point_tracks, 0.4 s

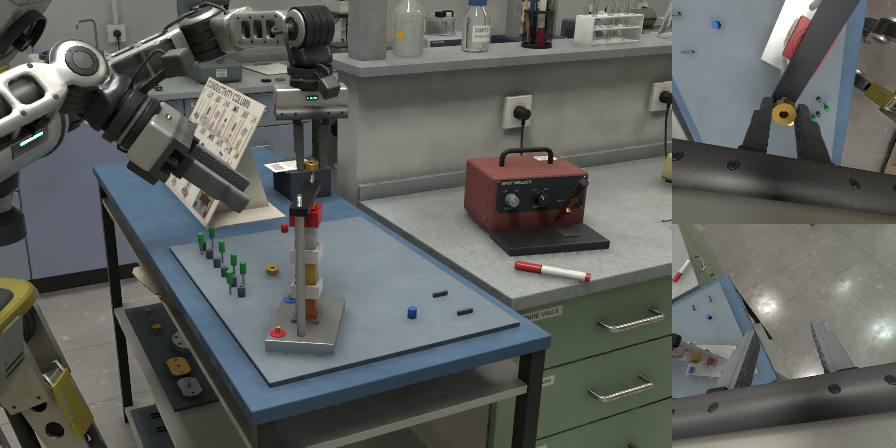R -111 -37 866, 78 55 29, 11 34 -93, 55. L -39 -98 1229, 0 94 34, -99 5 -13, 24. Base. Camera 607, 0 -94 -34
0: (144.0, 126.5, 0.831)
1: (236.1, 180.2, 0.901)
2: (235.2, 200.3, 0.831)
10: (309.3, 85.2, 1.188)
11: (296.5, 161.5, 1.226)
12: (324.2, 160.4, 1.232)
base: (0.000, 0.000, 0.000)

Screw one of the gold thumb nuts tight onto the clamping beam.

0: (144.1, 126.4, 0.831)
1: (236.1, 180.2, 0.901)
2: (235.2, 200.2, 0.831)
10: (309.4, 93.4, 1.193)
11: (299.2, 169.0, 1.232)
12: (321.8, 168.1, 1.236)
